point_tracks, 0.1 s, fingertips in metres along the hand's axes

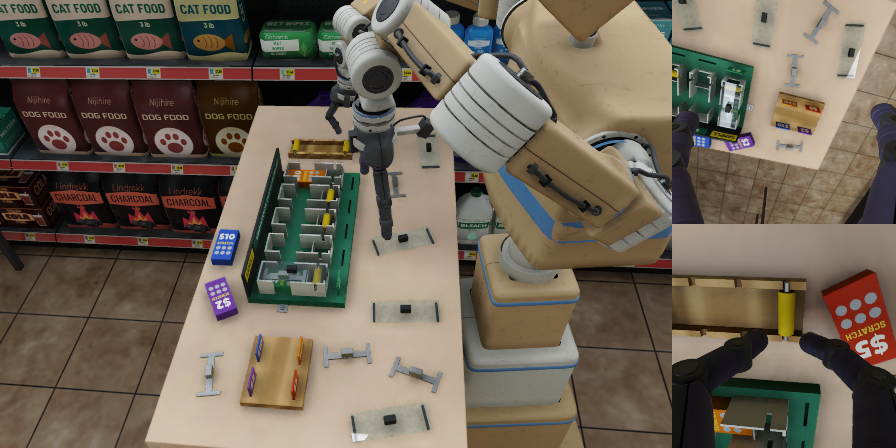R 28 -256 1583, -3 68 73, 99 12 -7, 23, tips 0 -20 146, 0 20 146. L 62 -43 919, 6 69 72, 19 70 -68, 126, tips 0 75 146, 0 -74 147. Base. Camera 1051, -6 -69 -72
0: (347.5, 91.9, 1.495)
1: (337.5, 128.4, 1.584)
2: (353.2, 130.1, 1.581)
3 thumb: (0.000, -0.020, 0.146)
4 index: (0.000, 0.020, 0.146)
10: (373.2, 135.8, 0.832)
11: (385.4, 228.9, 0.869)
12: (363.6, 166.6, 0.969)
13 thumb: (0.000, 0.075, 0.146)
14 index: (0.000, -0.074, 0.147)
base: (0.000, 0.000, 0.000)

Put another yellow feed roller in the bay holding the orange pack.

0: (347.7, 90.6, 1.503)
1: (338.2, 127.0, 1.593)
2: (353.9, 128.6, 1.590)
3 thumb: (0.000, -0.021, 0.146)
4 index: (0.000, 0.019, 0.146)
10: (373.3, 135.9, 0.832)
11: (385.6, 229.0, 0.869)
12: (363.7, 166.7, 0.969)
